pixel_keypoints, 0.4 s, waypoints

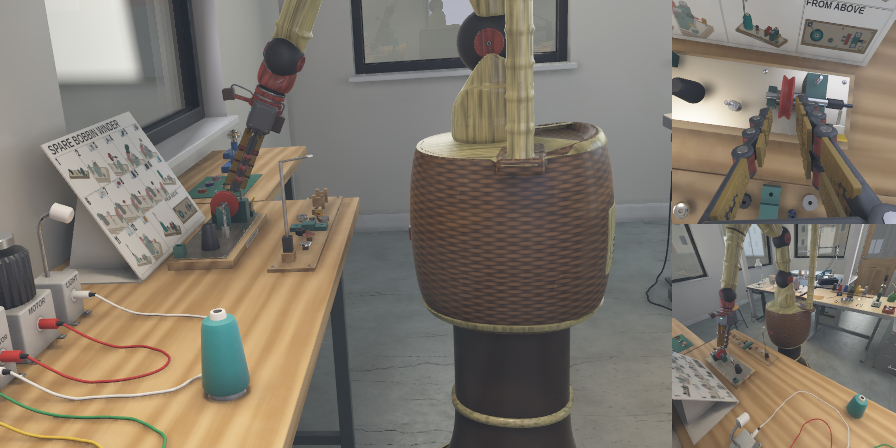R -210 -94 1643, -38 89 27, -7 -31 95, 27. Base. Camera 471, -7 -96 -28

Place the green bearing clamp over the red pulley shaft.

R436358505430448490414432507 B500499500
